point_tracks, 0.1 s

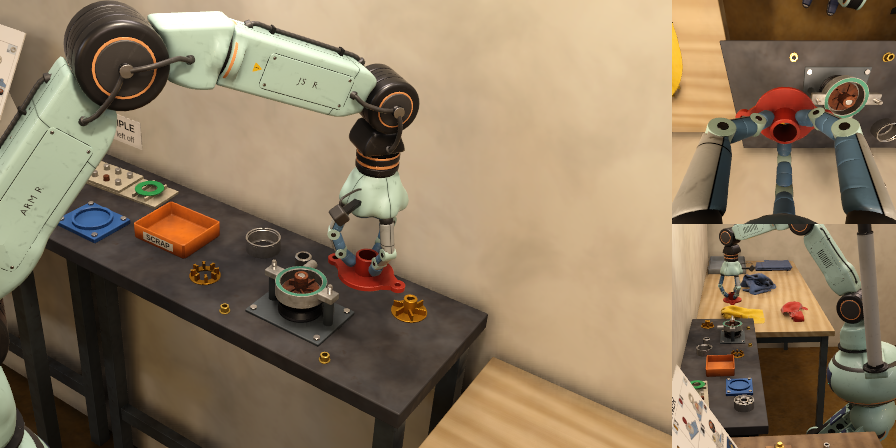R 46 51 1245, -6 85 52, -44 -49 75, 28, tips 0 -21 146, 20 12 146, -19 11 146. Base. Camera 855, 5 -85 -53
0: (374.0, 185.6, 1.182)
1: (374.8, 266.7, 1.227)
2: (359.3, 249.3, 1.263)
3: (0.000, -0.021, 0.146)
4: (0.020, 0.012, 0.146)
5: (-0.019, 0.011, 0.146)
base: (0.000, 0.000, 0.000)

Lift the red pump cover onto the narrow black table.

0: (390.7, 223.0, 1.193)
1: (388.7, 299.0, 1.243)
2: (377.9, 286.4, 1.268)
3: (0.000, -0.006, 0.140)
4: (0.002, 0.001, 0.136)
5: (-0.001, 0.001, 0.137)
